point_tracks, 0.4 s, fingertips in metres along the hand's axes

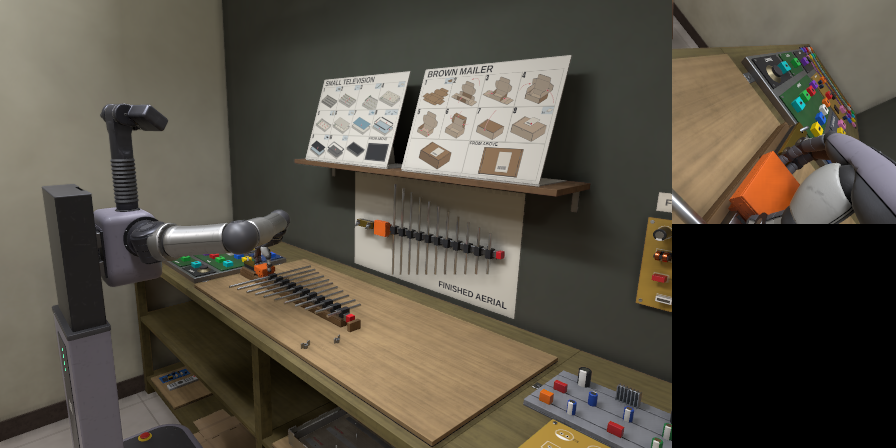R -247 145 1594, 3 97 25, -63 -17 75, 50, tips 12 6 105, 19 69 105, 5 69 105, -8 36 47. Base. Camera 572, 0 -98 -22
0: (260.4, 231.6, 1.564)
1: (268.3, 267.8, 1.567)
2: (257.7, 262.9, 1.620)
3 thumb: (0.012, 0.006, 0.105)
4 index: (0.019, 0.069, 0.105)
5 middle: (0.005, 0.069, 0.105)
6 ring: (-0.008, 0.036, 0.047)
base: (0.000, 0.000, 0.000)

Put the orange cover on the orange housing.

0: (260.3, 229.3, 1.562)
1: (268.7, 265.9, 1.563)
2: (257.1, 260.5, 1.621)
3 thumb: (0.012, 0.002, 0.104)
4 index: (0.020, 0.073, 0.105)
5 middle: (0.005, 0.073, 0.105)
6 ring: (-0.008, 0.035, 0.047)
